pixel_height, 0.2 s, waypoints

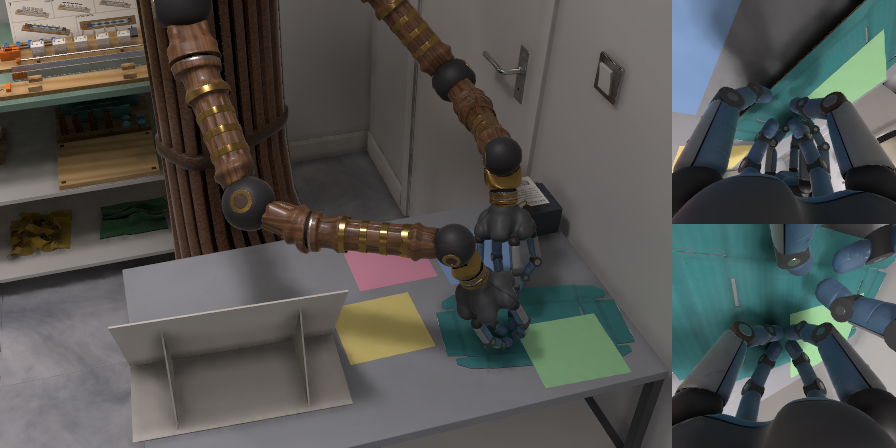R 351 1271 1229, 48 88 5, 72 -36 -60, 13, tips 0 -16 178, 16 0 179, 0 16 179, -19 2 179. L 361 1240 1333, 7 89 -46, 99 0 15, 30, tips 0 25 179, 41 3 183, 0 -25 179, -24 0 179. Base. Camera 1296, 0 62 78, 100 1 0

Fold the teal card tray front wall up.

R505337000503500503528t500471510i500500500m500500501r456485510 L507287055495500499500t500500500i456496479m500500500r499500500 B500500499
